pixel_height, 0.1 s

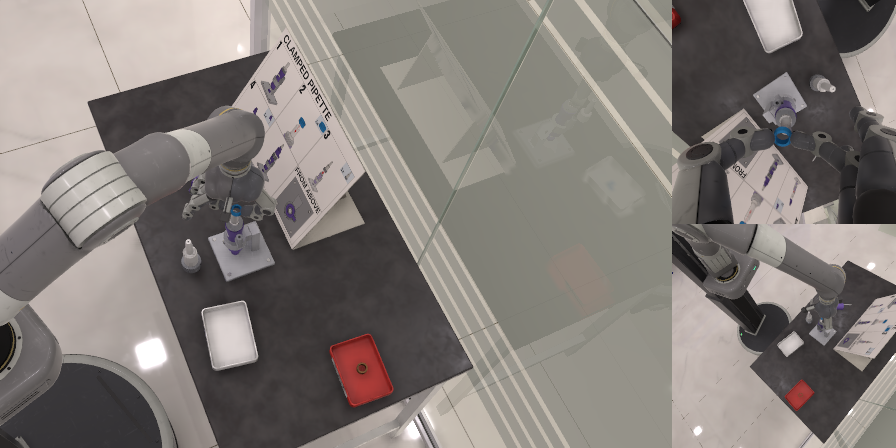R -61 1342 734, 0 100 0, -98 0 19, 18, tips 0 -24 158, 30 94 176, 0 18 160, -30 95 177. Camera 1555, 10 88 47, 99 -11 0

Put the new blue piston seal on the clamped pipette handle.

R234210210500500500485t500503499i500499500m500495498r500500500
